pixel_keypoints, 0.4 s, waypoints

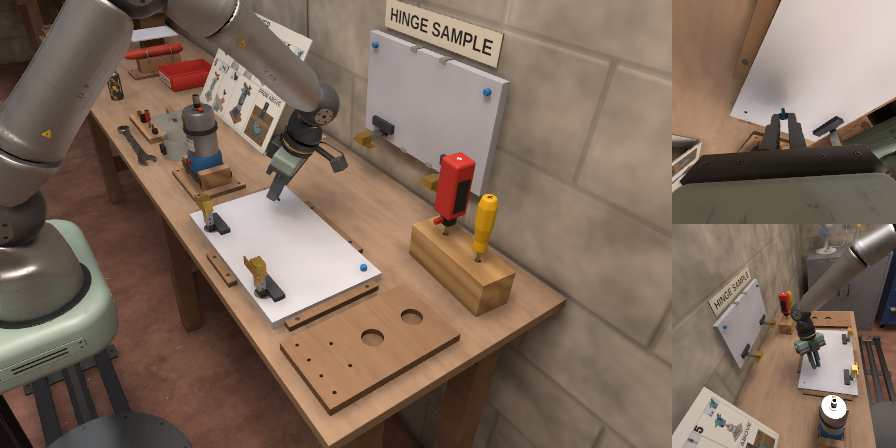R -124 -66 1047, -41 65 64, -32 55 -77, 11. Camera 624, 1 -81 -58

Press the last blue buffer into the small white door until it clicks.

R487413551446433538441439547
